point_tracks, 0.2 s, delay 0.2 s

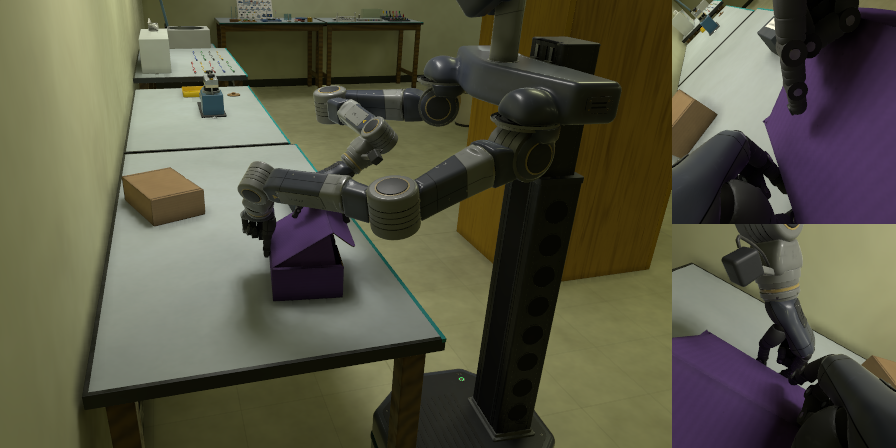R -38 -18 1354, -16 95 25, -97 -11 -21, 78, tips 15 -18 121, 15 106 123, 7 43 74, -10 40 66, -22 39 59. L -163 57 1346, -2 91 42, 15 41 -90, 7, tips 15 -32 125, 15 -63 126, 7 -44 74, -10 -41 66, -22 -39 59. Base. Camera 677, 2 -91 -41
0: (326.7, 165.9, 1.324)
1: (338.9, 217.8, 1.364)
2: (298.6, 213.3, 1.344)
3: (0.015, -0.018, 0.121)
4: (0.015, 0.106, 0.123)
5: (0.007, 0.043, 0.074)
6: (-0.010, 0.040, 0.066)
7: (-0.022, 0.039, 0.059)
10: (264.1, 200.1, 1.296)
11: (265.8, 249.9, 1.334)
12: (265.4, 244.7, 1.358)
13: (0.015, -0.032, 0.125)
14: (0.015, -0.063, 0.126)
15: (0.007, -0.044, 0.074)
16: (-0.010, -0.041, 0.066)
17: (-0.022, -0.039, 0.059)
base: (0.000, 0.000, 0.000)

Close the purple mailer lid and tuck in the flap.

0: (316.9, 171.2, 1.327)
1: (323.3, 222.8, 1.364)
2: (291.1, 218.0, 1.347)
3: (0.015, -0.007, 0.124)
4: (0.015, 0.106, 0.124)
5: (0.006, 0.044, 0.076)
6: (-0.010, 0.041, 0.066)
7: (-0.021, 0.039, 0.060)
10: (264.4, 200.4, 1.297)
11: (266.1, 250.1, 1.335)
12: (265.7, 245.0, 1.359)
13: (0.015, -0.031, 0.125)
14: (0.015, -0.062, 0.125)
17: (-0.021, -0.039, 0.059)
